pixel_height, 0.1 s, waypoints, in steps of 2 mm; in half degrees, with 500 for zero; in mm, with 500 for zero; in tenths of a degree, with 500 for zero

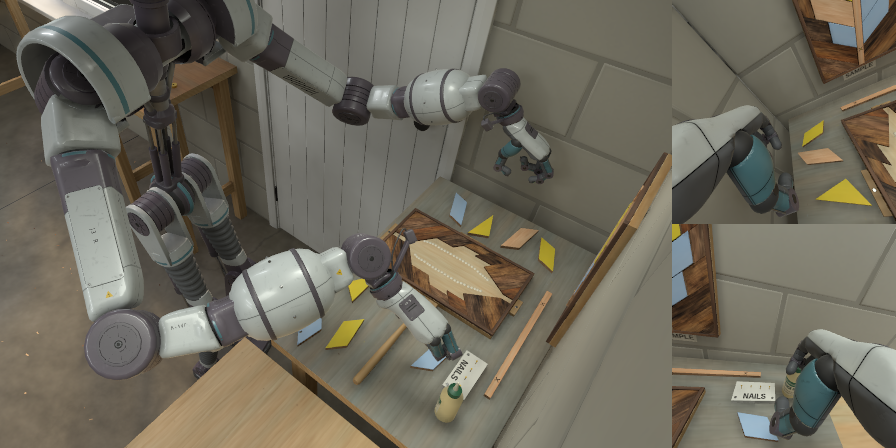R 230 898 523, 36 93 7, 51 -13 -85, 25, tips 24 26 135, 25 88 134, 9 55 92. L 512 863 998, 0 100 1, -91 0 41, 28, tips 24 -25 133, 25 -92 135, 8 -55 93. Base. Camera 1897, 2 73 69, 100 -3 0

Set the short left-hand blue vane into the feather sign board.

R433350454484482536503t500499499i499503502m500499501 L518177517500501500501t500500500i500501500m501500500 B499500500
